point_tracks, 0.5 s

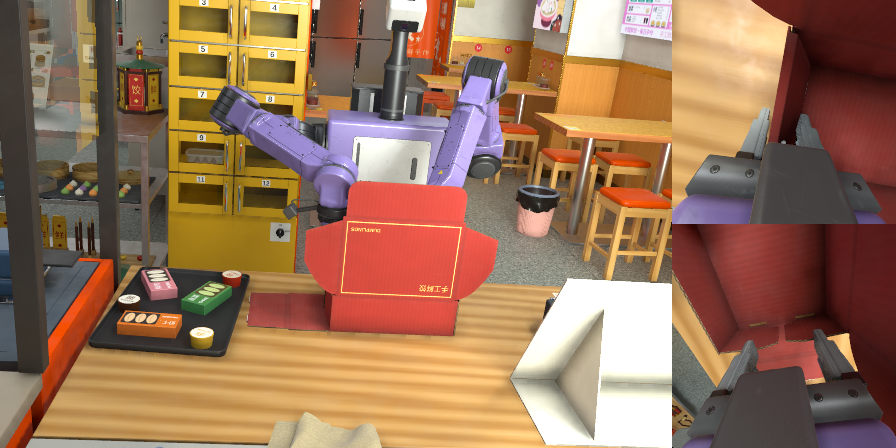R -14 106 1432, -7 95 32, 7 32 -94, 77. L 225 164 1477, 2 100 -3, -100 2 -7, 39. Base. Camera 650, 8 -94 -32
0: (332.2, 219.5, 1.394)
1: (326.9, 265.5, 1.478)
2: (329.6, 284.0, 1.386)
10: (439.2, 243.4, 1.481)
11: (427.1, 300.1, 1.475)
12: (454.2, 299.3, 1.479)
base: (0.000, 0.000, 0.000)

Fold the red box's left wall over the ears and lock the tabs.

0: (331.6, 225.1, 1.398)
1: (326.1, 270.2, 1.483)
2: (328.6, 289.5, 1.391)
10: (439.6, 244.7, 1.489)
11: (430.6, 301.2, 1.475)
12: (453.6, 300.5, 1.479)
